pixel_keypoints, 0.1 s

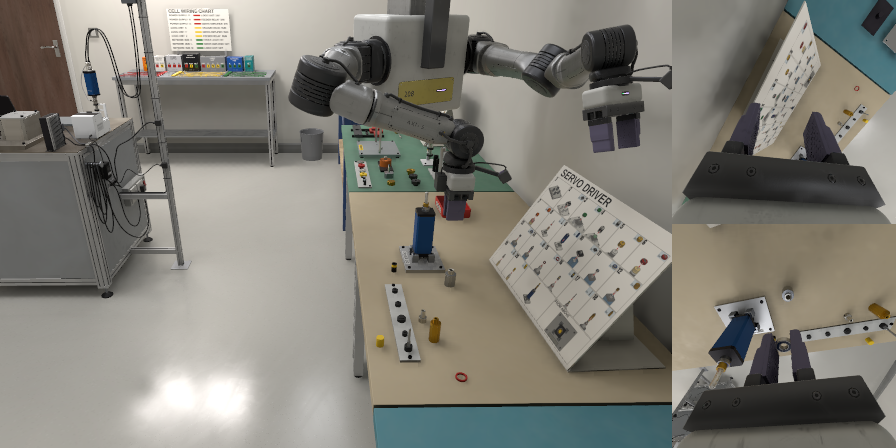R 269 -26 1109, 0 91 42, 1 42 -91, 18. L 522 -150 902, 15 98 10, -92 18 -35, 55. Base. Camera 633, 0 -91 -42

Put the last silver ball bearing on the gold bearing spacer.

R610384527605456519607461534 L771281500
